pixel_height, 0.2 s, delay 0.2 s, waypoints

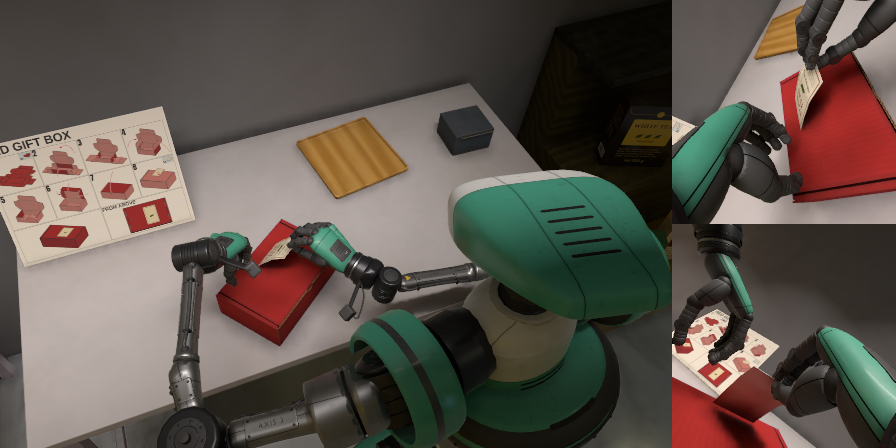R -78 1002 734, -73 50 47, -42 -87 27, 0, tips 16 38 123, 21 49 124, 4 50 125, -13 47 122, -28 49 109. L -196 1026 682, 0 100 1, -29 1 -96, 37, tips 15 -20 125, 21 -73 126, 4 -72 125, -12 -73 122, -28 -75 109. Base. Camera 1174, 1 78 62, 100 -1 0

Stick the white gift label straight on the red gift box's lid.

R284248171502500504500t501509497i499494497m500497498r500501500l500500500 L236275153499499499499t500499500i500500500m500500500r500500500l500500500 B500500500
